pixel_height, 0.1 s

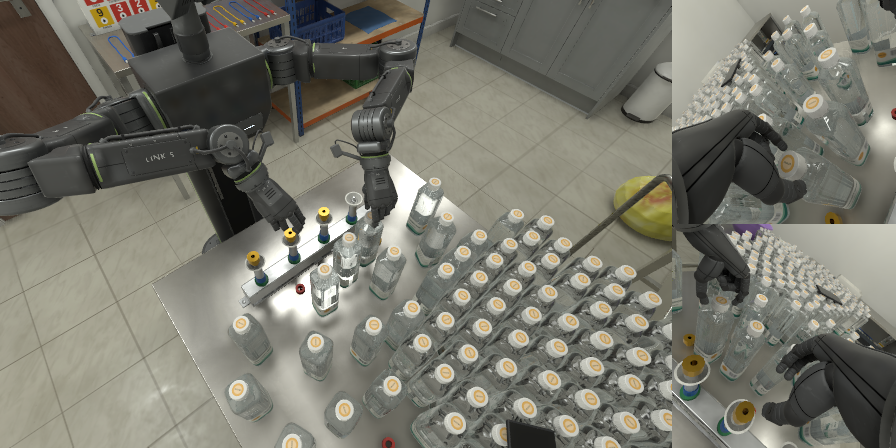R -85 572 407, 9 99 11, 75 0 -66, 36, tips 13 15 105, 20 63 105, 5 63 105, -8 34 56, -18 33 50. L 97 614 453, 0 100 0, -25 0 97, 26, tips 13 -13 104, 13 -66 105, 5 -37 62, -8 -34 56, -18 -33 50. Base. Camera 823, 2 82 57, 100 -3 0

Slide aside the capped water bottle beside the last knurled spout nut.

R288219250500500500501t500500499i500501500m500500500r500500500l500500500 L370215202500500500493t500495500i500505500m500500500r499500500l500500500 B500500500
